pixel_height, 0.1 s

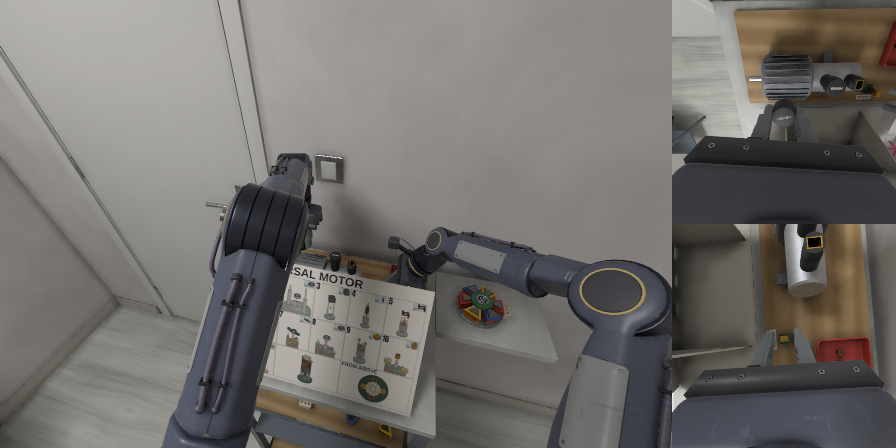R 139 642 489, -49 87 12, 24 0 97, 28. L -94 541 572, 0 100 0, 94 0 -34, 30. Base. Camera 747, 0 64 77, 100 0 0

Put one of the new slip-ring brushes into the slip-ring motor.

R386291094 L301240207500500500470
